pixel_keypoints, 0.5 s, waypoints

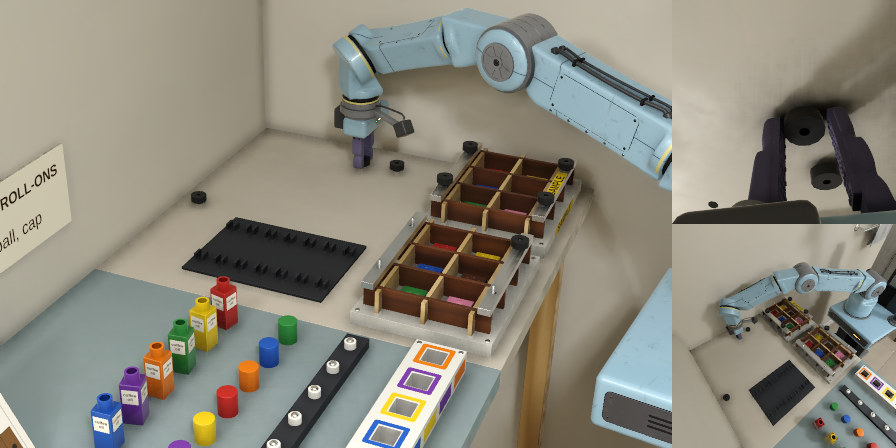R 42 -112 1951, 0 88 48, 43 -43 79, 28. Camera 855, 1 -88 -48

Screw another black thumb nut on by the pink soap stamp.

R525295496521395501525388490
